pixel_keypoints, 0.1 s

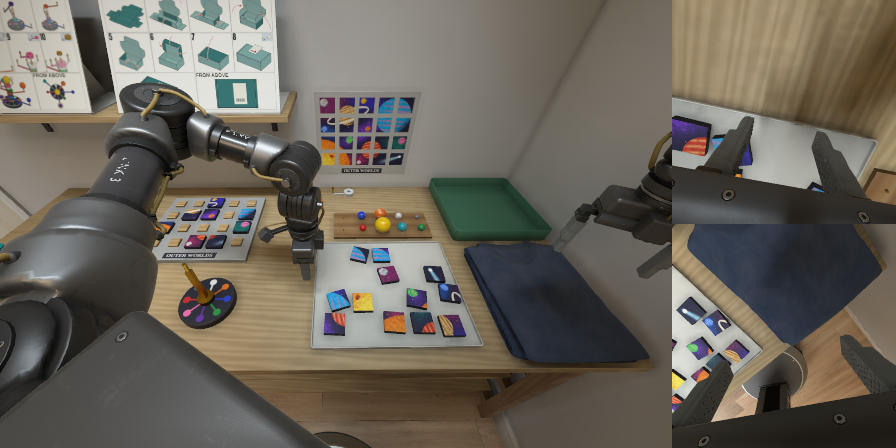R 462 56 435, 0 73 68, 88 33 -35, 110. L -74 107 653, -1 73 68, -1 -68 73, 60. Base. Head 29 43. Camera 608, 0 -73 -68

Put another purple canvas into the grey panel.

R824465500718527500811568500 L490527479492556483491595481 B500500500
